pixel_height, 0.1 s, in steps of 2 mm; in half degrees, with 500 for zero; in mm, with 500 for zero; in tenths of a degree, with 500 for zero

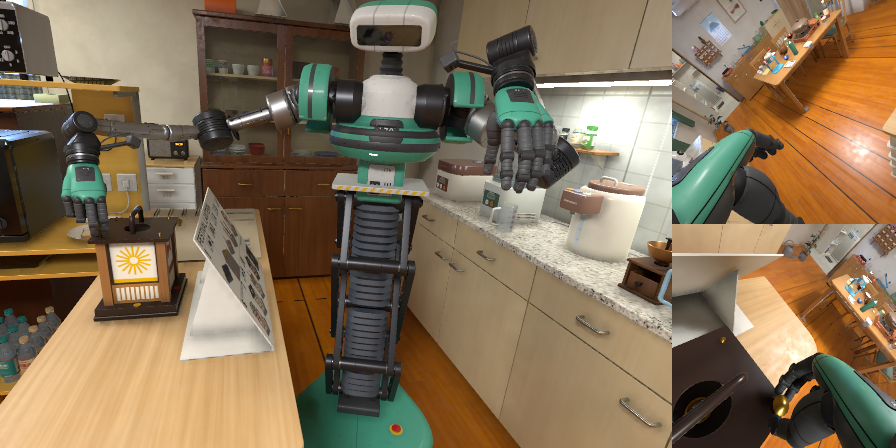R -509 300 790, -10 99 12, 51 15 -85, 23, tips 15 27 125, 24 66 125, 6 64 126, -10 40 66, -22 39 60. L 263 99 587, 0 100 0, 10 0 99, 96, tips 15 12 123, 21 -106 124, 4 -106 125, -13 -107 122, -28 -104 102. Base. Camera 1367, 2 32 95, 100 -6 0

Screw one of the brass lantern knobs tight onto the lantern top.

R098226533500501500484t501506498i500498499m500495498r500500498l501501498 L498174634 B500500500
